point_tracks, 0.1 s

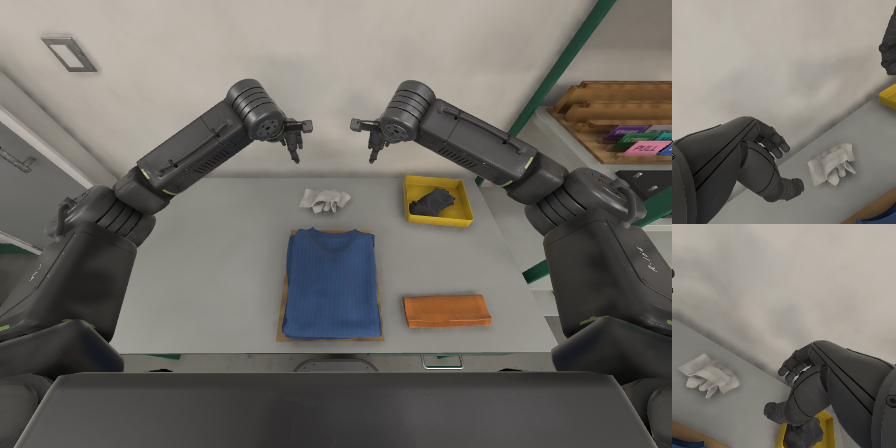R 92 -182 567, -13 49 86, 10 -86 50, 37, tips 13 15 105, 18 64 105, 4 64 105, -11 64 102, -23 66 92. L -98 -183 568, 13 50 85, 0 86 -51, 37, tips 13 -15 104, 17 -64 106, 3 -64 105, -11 -64 102, -23 -65 91. Base. Head 0 54. Camera 860, 0 -58 -82
0: (387.0, 106.6, 0.464)
1: (371.2, 159.0, 0.553)
2: (371.7, 143.4, 0.582)
3: (0.013, 0.015, 0.105)
4: (0.018, 0.064, 0.105)
5: (0.004, 0.064, 0.105)
6: (-0.011, 0.064, 0.102)
7: (-0.023, 0.066, 0.092)
10: (280.3, 106.1, 0.466)
11: (295.5, 159.0, 0.554)
12: (297.5, 143.4, 0.583)
13: (0.013, -0.015, 0.104)
14: (0.017, -0.064, 0.106)
15: (0.003, -0.064, 0.105)
16: (-0.011, -0.064, 0.102)
17: (-0.023, -0.065, 0.091)
base: (0.000, 0.000, 0.000)
head: (-0.001, 0.951)

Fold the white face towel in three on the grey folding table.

0: (388.0, 106.6, 0.463)
1: (371.9, 159.1, 0.552)
2: (372.3, 143.5, 0.581)
5: (0.003, 0.064, 0.105)
6: (-0.010, 0.063, 0.102)
10: (281.1, 106.0, 0.465)
11: (296.1, 159.0, 0.553)
12: (298.0, 143.4, 0.582)
13: (0.013, -0.014, 0.105)
16: (-0.011, -0.064, 0.103)
base: (0.011, 0.032, 0.000)
